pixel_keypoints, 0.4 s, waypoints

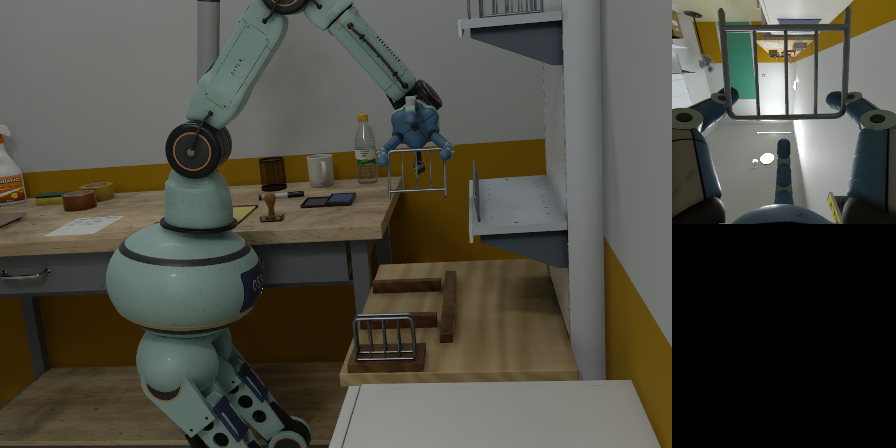R 135 -145 1458, -13 40 -91, 79 -51 -34, 92, tips 0 -64 146, 49 32 146, -34 20 146. Base. Camera 1337, -9 -97 -23

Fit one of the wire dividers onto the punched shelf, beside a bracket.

R633326493610371489657325494t499513501i489481500m500500500
